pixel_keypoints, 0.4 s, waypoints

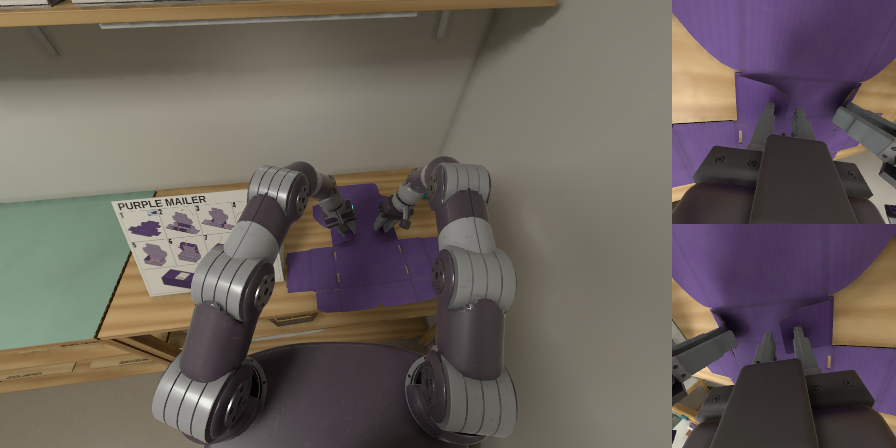R 157 9 894, -35 57 74, 93 12 35, 28. L 42 22 886, 34 54 77, 93 -30 -20, 28. Base. Head 0 52. Camera 757, 0 -61 -79

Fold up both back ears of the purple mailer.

R562476515537505514547508511 L499482517519509513507515515 B500500500
